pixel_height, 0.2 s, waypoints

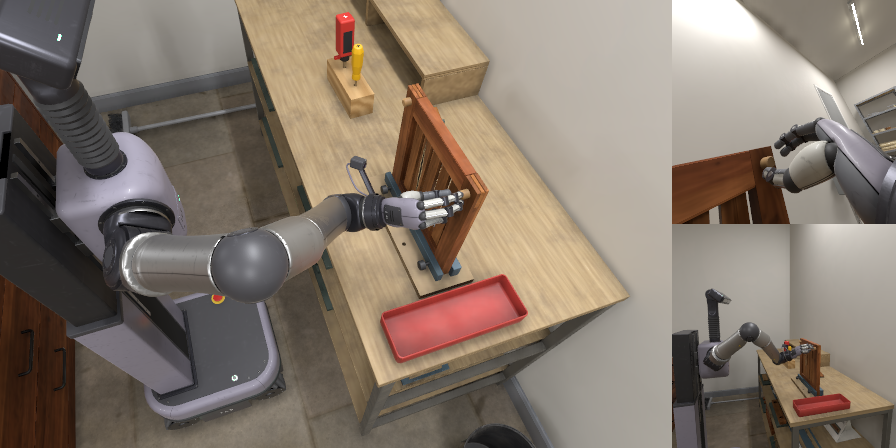R 196 581 433, 95 0 31, 25 -59 -77, 26, tips 12 20 104, 20 59 106, 5 58 106, -8 34 56. Base. Camera 877, 1 84 55, 100 -1 0

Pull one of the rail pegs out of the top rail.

R458193297499499500500t500500500i500500500r500500500 B500500500
